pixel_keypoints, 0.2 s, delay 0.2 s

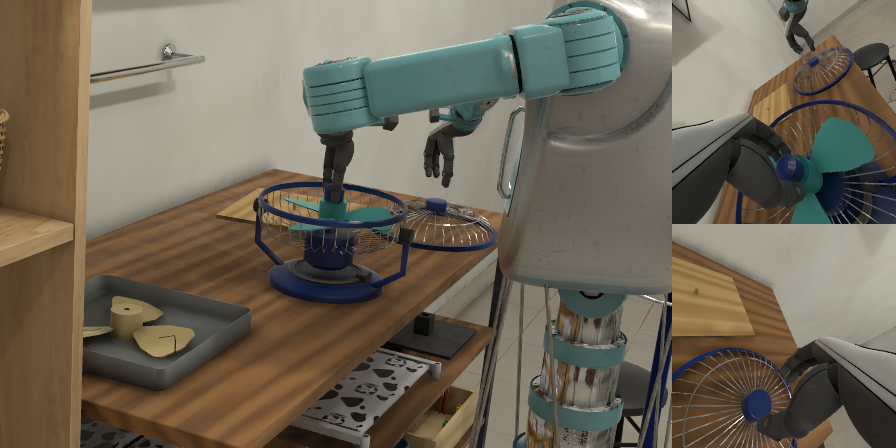R 208 -98 2265, -8 96 28, -29 -30 91, 60, tips 15 9 124, 21 84 125, 4 84 125. L -2 -56 1882, -10 96 27, 5 27 -96, 40, tips 15 -20 124, 21 -75 125, 4 -75 125. Base. Camera 642, 9 -96 -28

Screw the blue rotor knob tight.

R607340500609434499593418501t500499500i500500500m500500500 L504343500512454506483441496t500500500i500501500m500500500 B500500500
